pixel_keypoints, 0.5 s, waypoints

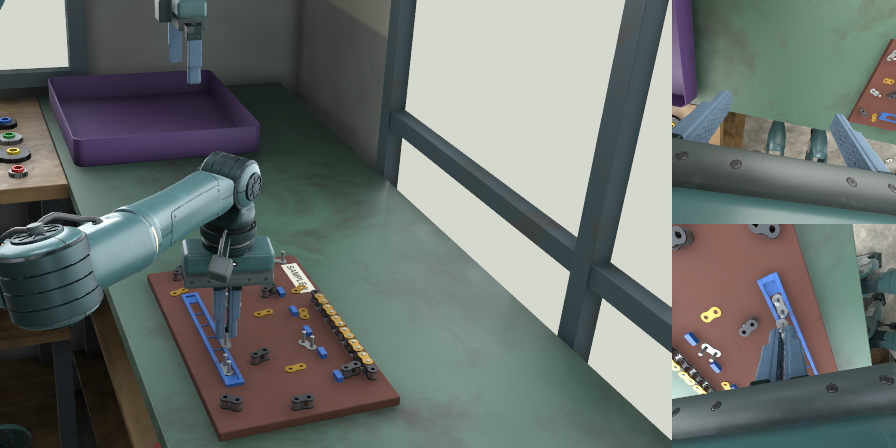R -144 134 1209, -7 90 44, -97 3 -23, 4. L -254 -266 1556, -7 90 44, 39 43 -82, 110. Base. Camera 727, 7 -90 -44

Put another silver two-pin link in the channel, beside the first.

R387544514392662514378665513 L348156500 B500500500
